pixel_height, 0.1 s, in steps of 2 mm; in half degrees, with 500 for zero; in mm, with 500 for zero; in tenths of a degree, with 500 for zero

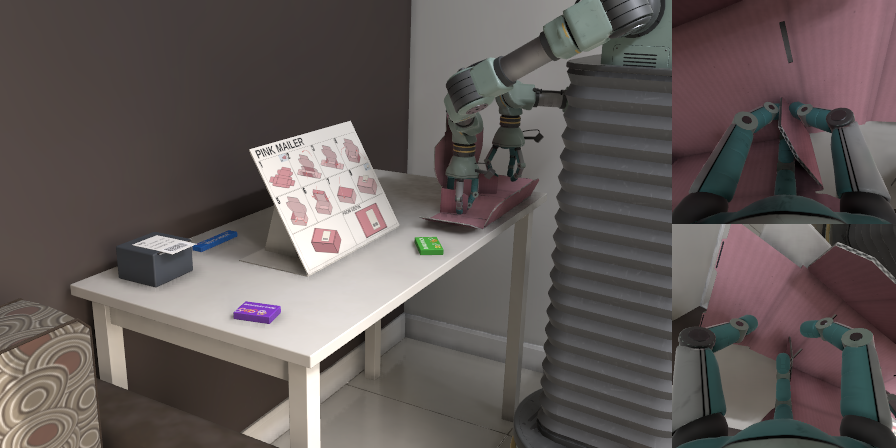R 505 557 2254, -1 100 0, -47 -1 -88, 51, tips 0 -42 146, 25 15 143, -27 14 143. L 339 597 2048, -1 100 1, -29 0 -96, 1, tips 0 15 145, 5 2 145, -5 2 145. Base. Camera 1373, 0 30 95, 100 0 0

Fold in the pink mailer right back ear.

R502178408500506499532t500492501i518510504m482513504 L459213380499500498509t500485493i478508486m522508486 B500500500
